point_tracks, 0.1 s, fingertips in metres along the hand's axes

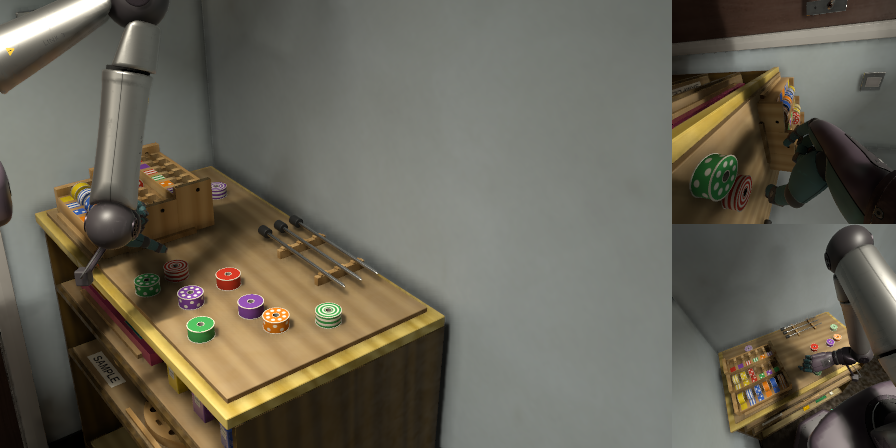R -349 27 1452, 44 30 85, -72 -44 53, 43, tips 15 7 124, 15 87 126, 6 43 74, -10 40 66, -21 39 60. Base. Camera 784, 0 -89 -46
0: (102.0, 217.4, 1.350)
1: (156.9, 245.0, 1.435)
2: (136.7, 229.8, 1.469)
3 thumb: (0.015, 0.007, 0.124)
4 index: (0.015, 0.087, 0.126)
5 middle: (0.006, 0.043, 0.074)
6 ring: (-0.010, 0.040, 0.066)
7 little: (-0.021, 0.039, 0.060)
base: (0.000, 0.000, 0.000)

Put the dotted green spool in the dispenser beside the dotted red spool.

0: (94.3, 244.1, 1.320)
1: (154.2, 263.7, 1.406)
2: (130.6, 253.2, 1.438)
5 middle: (0.007, 0.043, 0.073)
